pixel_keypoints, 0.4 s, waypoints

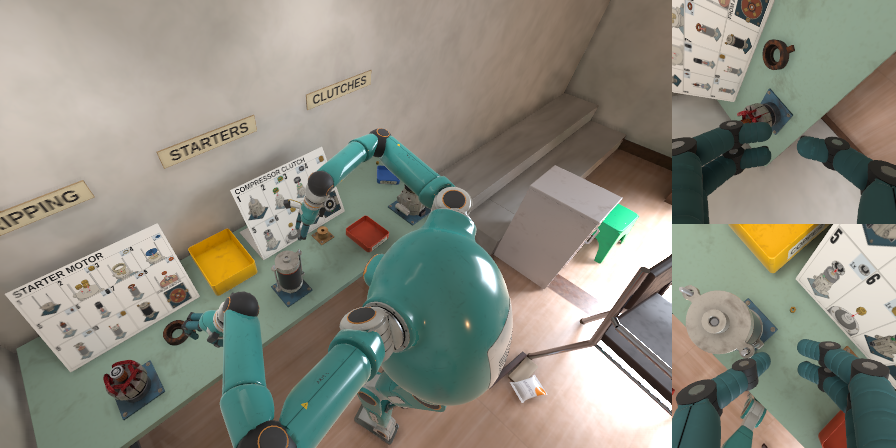R -117 25 1147, -31 59 74, 1 -78 63, 24, tips 0 -21 145, 12 20 146, -12 20 146. L -341 289 885, -60 47 65, 76 58 29, 20, tips 0 19 130, 12 -18 131, -12 -18 131. Base. Camera 1087, 0 -68 -73

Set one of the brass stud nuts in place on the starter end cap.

R505443581490474585489461572t500501500i500500500m500500500 L385647500374672500360661500t500500500i500499500m500500500
